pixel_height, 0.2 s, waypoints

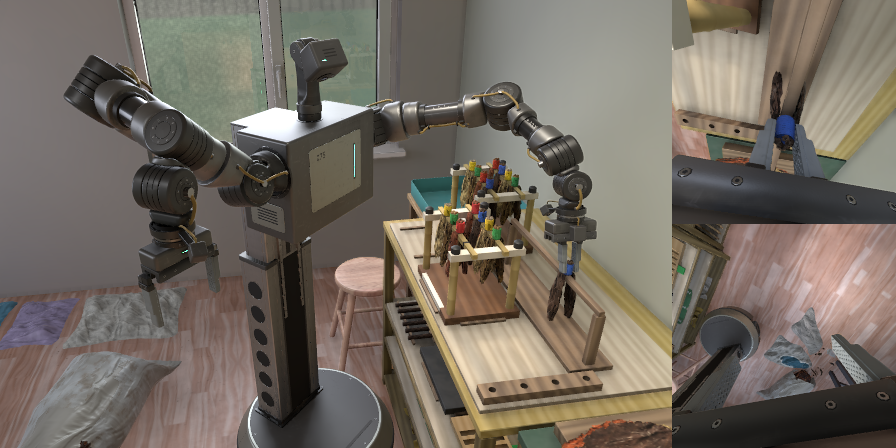R -269 527 751, 0 100 0, -61 0 -79, 110. L 559 725 1141, 3 97 -26, 99 0 12, 21. Camera 931, -1 46 89, 100 3 0

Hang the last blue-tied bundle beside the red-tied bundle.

R186300404 L570256234500500500498
